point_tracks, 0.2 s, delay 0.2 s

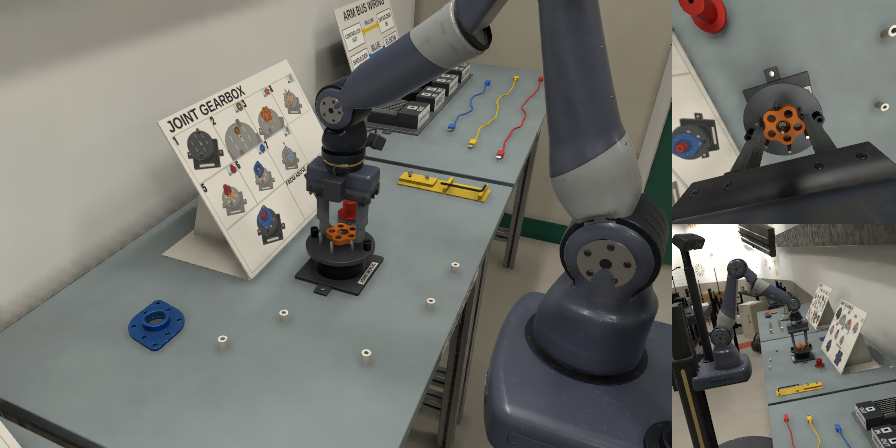R 10 10 972, -1 86 51, 91 22 -35, 56. Base. Camera 584, 0 -86 -51
0: (342.2, 164.9, 0.910)
1: (321.1, 224.2, 0.985)
2: (361.6, 234.1, 0.959)
base: (0.000, 0.000, 0.000)

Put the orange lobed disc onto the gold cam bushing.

0: (341.2, 166.6, 0.908)
1: (322.8, 226.5, 0.981)
2: (358.2, 235.1, 0.958)
